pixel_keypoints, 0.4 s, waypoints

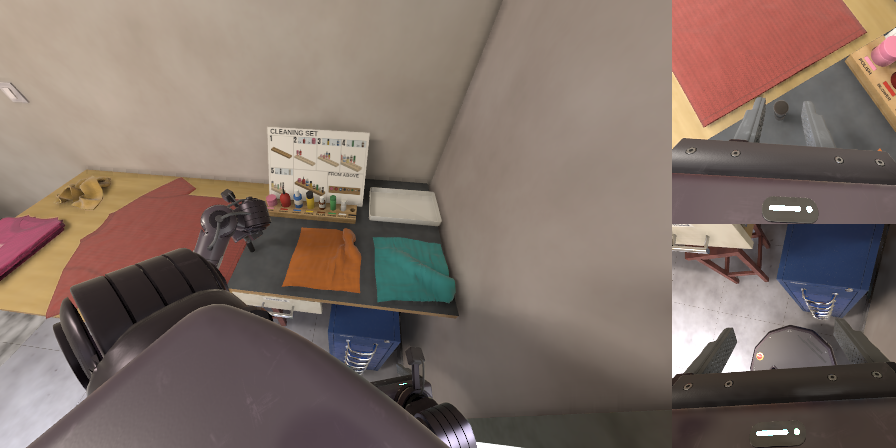R 99 351 523, -28 19 94, 96 2 28, 110. L -292 20 716, -46 19 87, 68 -54 49, 40. Base. Head 38 48. Camera 670, 0 -67 -75

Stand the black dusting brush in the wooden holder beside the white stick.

R571765501515729501565715501 L416515586419516572403531573 B500500500
